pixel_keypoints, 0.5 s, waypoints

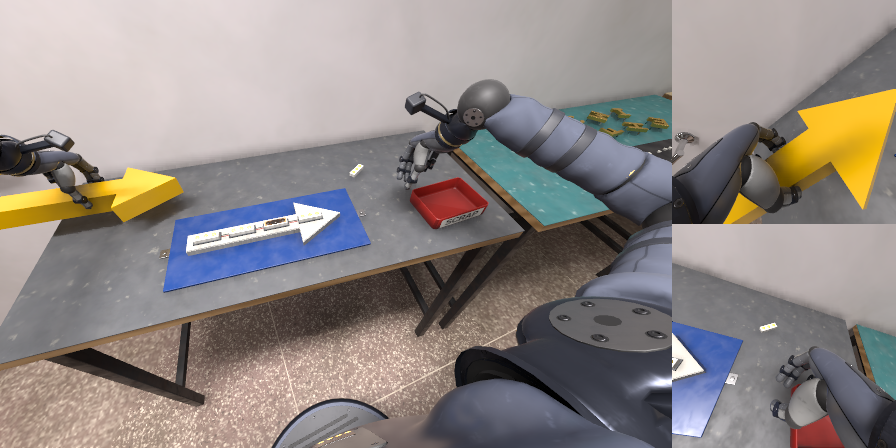R 165 -105 602, -25 77 58, -4 -61 79, 25, tips 15 27 124, 24 67 126, 6 66 125, -10 40 67, -21 39 60. L -563 -70 590, 0 66 75, 27 72 -64, 49, tips 15 -14 124, 23 -78 125, 6 -78 125, -10 -42 56, -22 -42 51. Camera 495, 0 -66 -75

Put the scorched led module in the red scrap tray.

R509363450505446481501432468t500500500i500499499m500500500r500500500l500500500 L212383498252464507260441491t504456486i498523495m499522493r500500500l501501501
